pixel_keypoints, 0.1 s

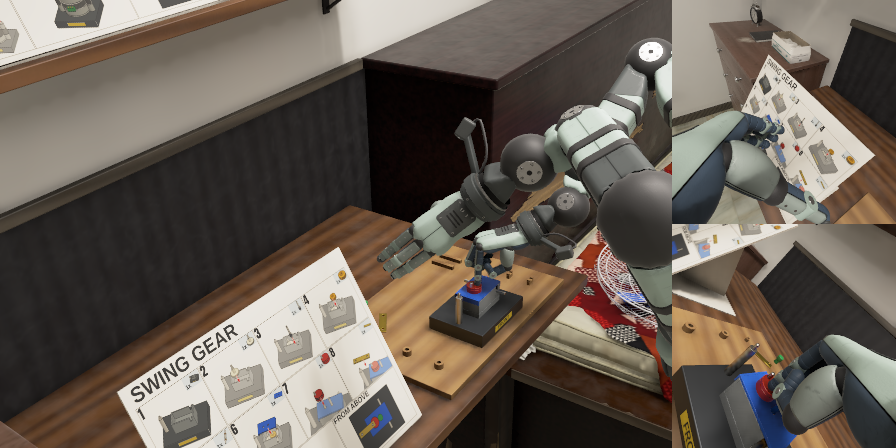R 254 100 1446, -31 87 38, -95 -30 -9, 0, tips 18 37 68, 14 40 105, 5 37 63, -8 34 56. L 101 21 1102, -33 30 90, 71 -55 44, 81, tips 13 10 103, 18 -89 104, 3 -89 105, -11 -90 102. Base. Camera 882, -7 -88 -47

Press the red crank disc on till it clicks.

R665505506647596506636591506t501500500i500499499m500500500r500500500 L612481501596492501547554501 B500500500
